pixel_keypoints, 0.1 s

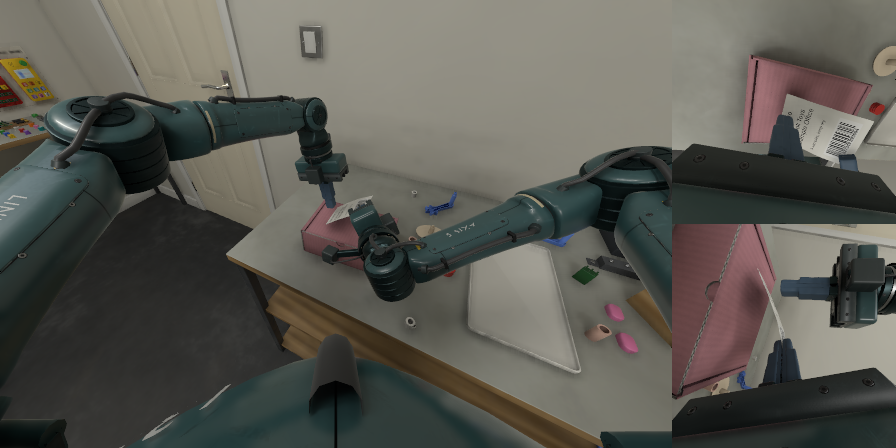R 62 -29 503, -7 -48 88, -45 -77 -45, 0. L -14 -55 571, 20 77 60, 90 10 -43, 0. Base. Head 0 43. Camera 481, 0 -73 -68

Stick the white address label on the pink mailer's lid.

R543539547532499535528488535 L482400501498467498489466503 B500500500 E501500
